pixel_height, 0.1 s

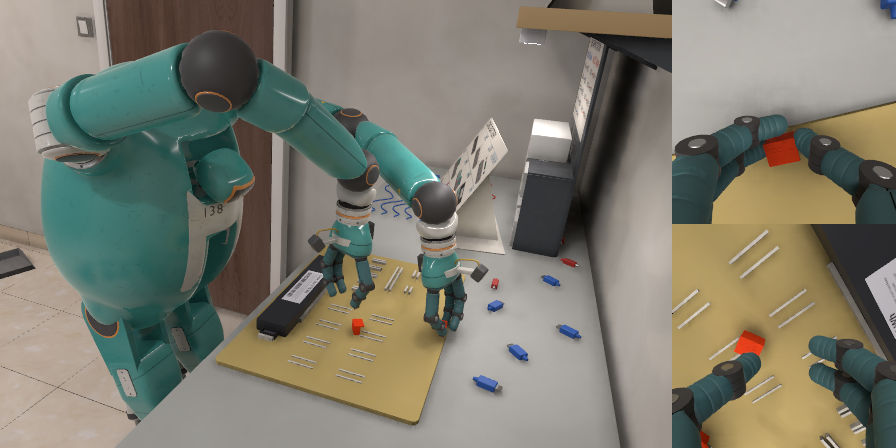R 48 479 825, -1 100 1, -59 -1 80, 35, tips 0 -26 145, 12 26 147, -12 27 146. L 231 520 804, 21 98 -4, -62 11 -77, 10, tips 0 15 145, 12 -6 143, -12 -19 147. Base. Camera 550, 2 38 92, 100 -6 0

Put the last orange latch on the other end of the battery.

R353304062503519502496t500502500i500497500m500497500 L445323031500500500490t500493498i500499500m500512496 B500500500
